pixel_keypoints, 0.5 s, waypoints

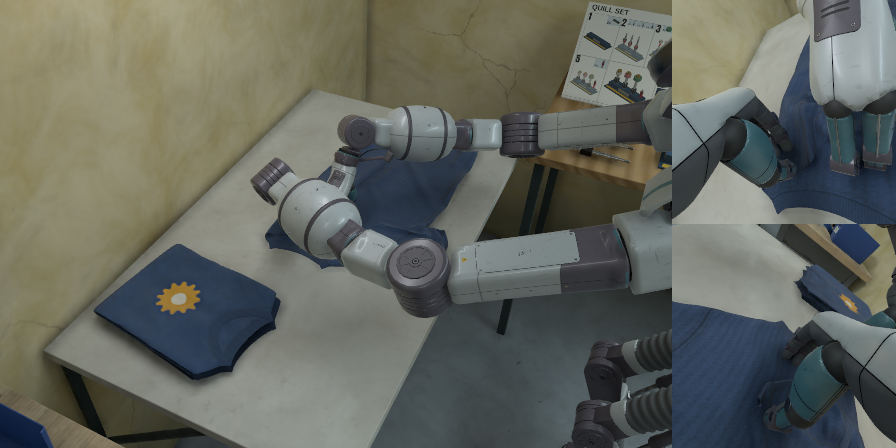R 5 7 1763, 0 75 66, -55 55 -62, 81, tips 21 7 153, 29 108 155, 6 108 154. L -123 -6 1748, 1 75 66, 7 66 -75, 15, tips 21 -40 154, 30 -76 155, 6 -76 154. Base. Camera 1989, -1 -75 -66

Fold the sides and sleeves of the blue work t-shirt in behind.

R501451503510490501491519504t500501500i501500500m500501501 L449448506452510504451494507t500500500i500499500m500500500 B500500500
